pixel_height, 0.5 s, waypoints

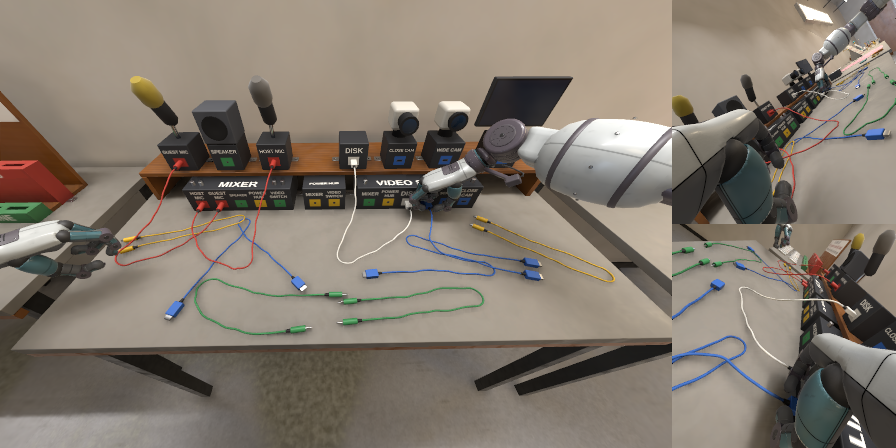R 283 456 519, -2 100 7, -99 -3 12, 11, tips 24 35 133, 26 79 135, 9 54 92. L -510 413 303, 39 86 32, -68 50 -54, 9, tips 24 -37 133, 26 -79 136, 8 -54 93. Base. Head 0 45. Camera 480, 0 71 71, 100 0 0

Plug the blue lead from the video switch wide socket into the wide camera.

R427206067499477499501t500499500i499502500m499500501 L109257067t500500500i500500500m500500499 B500500500
